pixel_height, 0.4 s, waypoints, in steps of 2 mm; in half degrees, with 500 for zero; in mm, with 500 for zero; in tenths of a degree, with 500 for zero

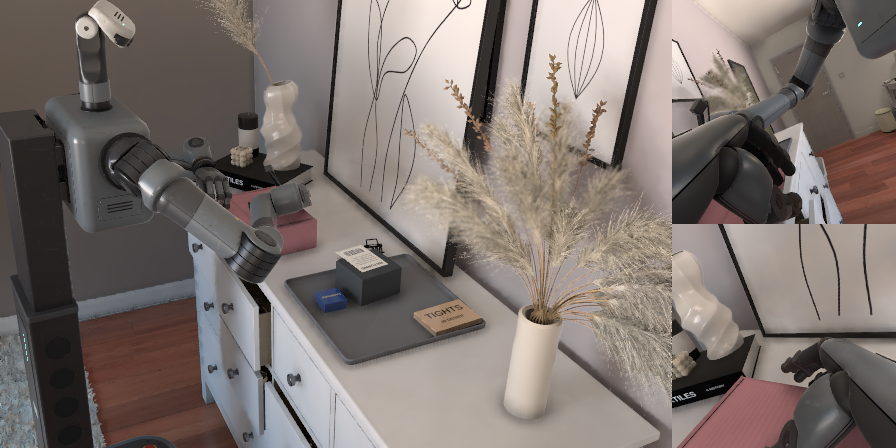R -129 863 1856, -54 56 63, 76 0 65, 94, tips 16 -6 123, 29 104 124, 6 105 125, -18 105 121. L -309 856 1761, 11 79 -60, -53 56 63, 17, tips 17 -29 123, 25 -64 125, 6 -63 125, -14 -65 121. Base. Camera 1922, 1 45 89, 100 -3 0

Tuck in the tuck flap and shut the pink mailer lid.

R279200528500500501501t499500500i500500500m500500500r500500500 L208218522505500495496t500498500i500502500m500502499r500501501 B500500500
